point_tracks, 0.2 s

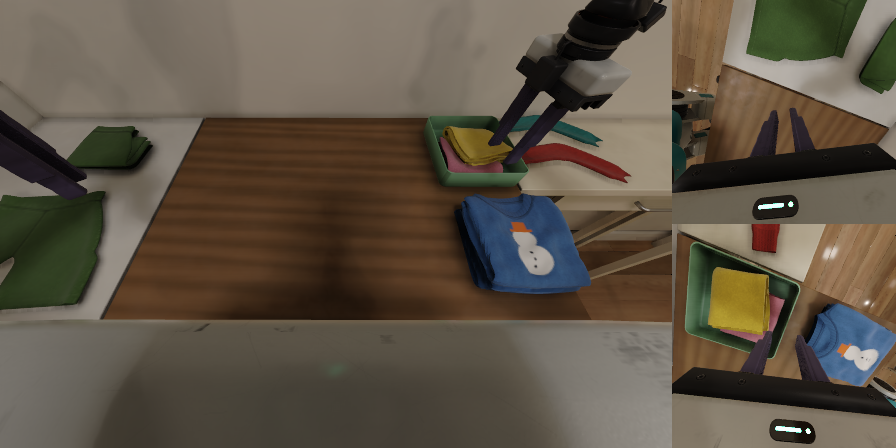R 341 -153 451, 0 53 85, 20 83 -52, 44. L -386 -61 325, 0 49 87, -49 -76 42, 22. Base. Head 0 58. Camera 422, 0 -53 -85
0: (553.8, 84.1, 0.349)
1: (495.3, 136.8, 0.468)
2: (514.2, 157.7, 0.435)
10: (-57.1, 101.3, 0.220)
11: (69.2, 171.2, 0.334)
12: (69.0, 191.2, 0.316)
base: (0.000, 0.000, 0.000)
head: (0.002, 1.018)

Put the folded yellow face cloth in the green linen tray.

0: (565.5, 74.9, 0.331)
1: (498.6, 129.5, 0.454)
2: (524.9, 156.9, 0.412)
10: (-56.8, 101.2, 0.220)
11: (69.4, 164.6, 0.340)
12: (69.0, 198.7, 0.310)
